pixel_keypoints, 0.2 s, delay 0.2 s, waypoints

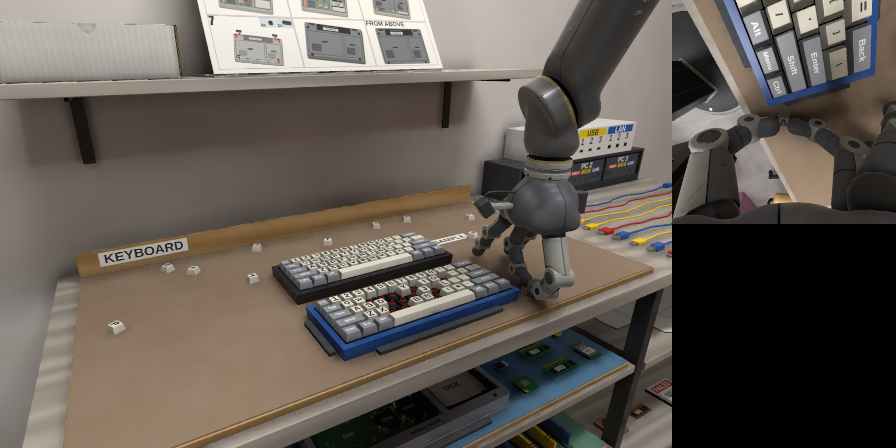R 302 98 668, 2 94 34, -11 -34 93, 8, tips 0 -17 158, 30 124 157, 0 14 160, -30 123 158. Base. Camera 352, -2 -94 -35

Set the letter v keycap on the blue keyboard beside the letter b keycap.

R702477495695592499687581492t500500499i500496504m500497499r500497503 B500500500
